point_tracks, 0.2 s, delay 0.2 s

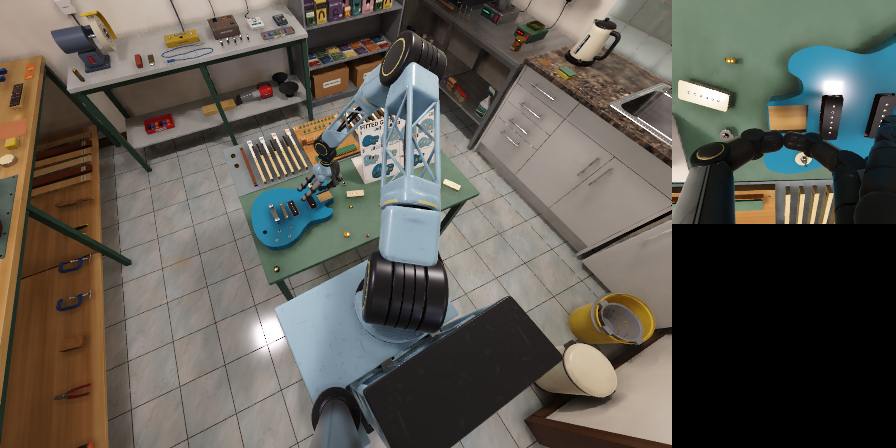R -45 -172 1264, -4 51 86, -92 31 -23, 0, tips 0 -12 158, 30 123 158, 0 8 161, -30 121 160. Camera 1118, 0 -49 -87
0: (325.8, 169.8, 1.161)
1: (327.4, 186.3, 1.266)
2: (323.5, 187.5, 1.262)
3: (0.000, -0.012, 0.158)
4: (0.030, 0.123, 0.158)
5: (0.000, 0.008, 0.161)
6: (-0.030, 0.121, 0.160)

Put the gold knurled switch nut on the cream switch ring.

0: (328.8, 168.5, 1.145)
1: (332.3, 184.1, 1.255)
2: (324.3, 188.1, 1.241)
3: (0.000, -0.025, 0.158)
4: (0.030, 0.125, 0.157)
5: (0.000, 0.023, 0.160)
6: (-0.030, 0.126, 0.156)
